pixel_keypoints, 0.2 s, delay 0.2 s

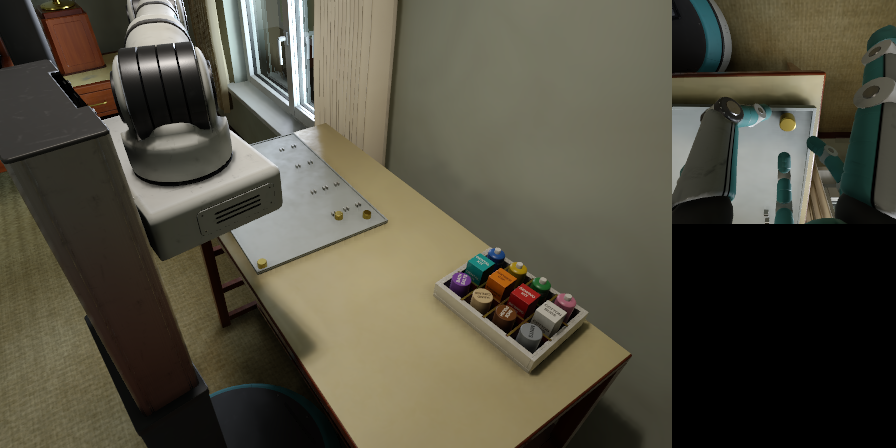R -445 -216 1420, 1 77 64, 38 -59 71, 60, tips 0 -38 147, 113 -36 129, 23 31 147, -22 31 147, -113 -37 129. Base. Camera 799, 0 -77 -64

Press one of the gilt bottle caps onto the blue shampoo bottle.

R351346501350408499368388504t500500500i500500500m500500500r499501500l499500499
